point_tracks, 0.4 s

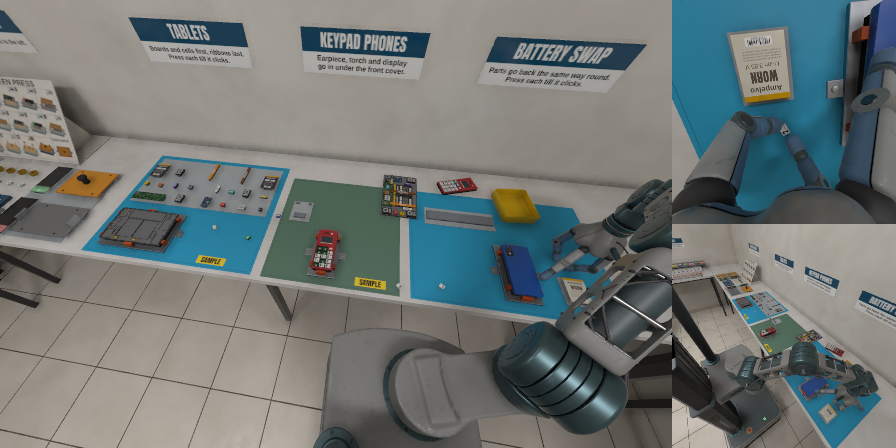R 676 112 748, -9 63 77, -50 -70 51, 15, tips 0 -17 158, 124 0 138, 0 17 158, -124 0 138. Base. Camera 693, 0 -59 -81
0: (599.2, 237.1, 0.656)
1: (568.4, 265.3, 0.740)
2: (557.2, 256.2, 0.757)
3: (0.000, -0.017, 0.158)
4: (0.124, 0.000, 0.138)
5: (0.000, 0.017, 0.158)
6: (-0.124, 0.000, 0.138)
base: (0.000, 0.000, 0.000)

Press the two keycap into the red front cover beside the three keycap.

0: (599.3, 237.2, 0.655)
1: (566.0, 263.4, 0.743)
2: (559.6, 258.2, 0.753)
3: (0.000, -0.007, 0.158)
5: (0.000, 0.009, 0.158)
